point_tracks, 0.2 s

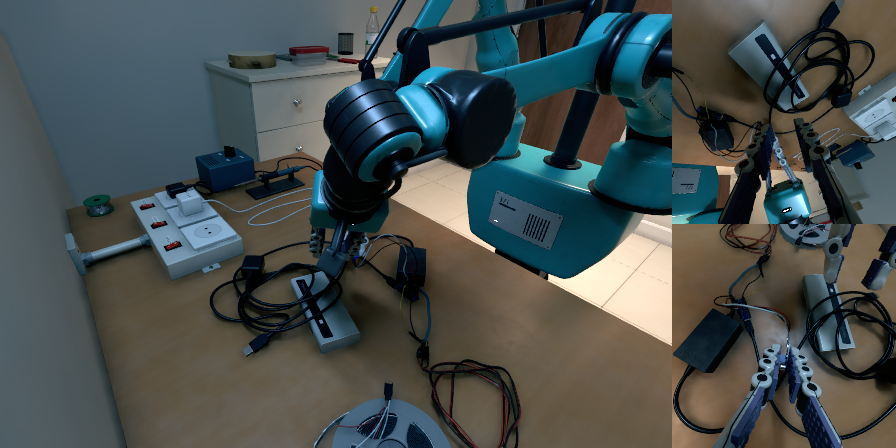R 34 41 646, 5 100 -6, -100 4 -8, 10. L -5 36 526, -14 44 89, -99 -10 -10, 30. Camera 429, 1 -85 -53
0: (350.2, 180.4, 0.653)
1: (361.6, 245.2, 0.647)
2: (345.3, 246.0, 0.645)
10: (345.1, 208.2, 0.420)
11: (315.1, 245.4, 0.523)
12: (348.4, 248.6, 0.529)

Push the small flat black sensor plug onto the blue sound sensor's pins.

0: (354.9, 187.0, 0.660)
1: (364.4, 251.3, 0.654)
2: (350.8, 251.9, 0.653)
10: (330.8, 205.8, 0.416)
11: (301.2, 251.0, 0.513)
12: (334.7, 259.2, 0.515)
